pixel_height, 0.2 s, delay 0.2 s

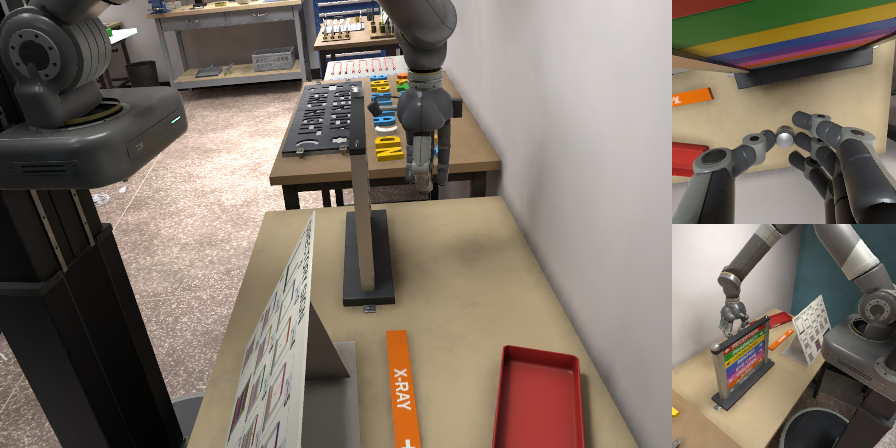R 131 416 910, -1 100 0, 27 1 96, 24, tips 0 -23 175, 30 19 176, 0 24 178, -30 18 177. Base. Camera 623, -5 48 88, 100 9 0

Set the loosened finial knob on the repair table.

R424233083501525499485t500507498i500500500m500492497r500500500
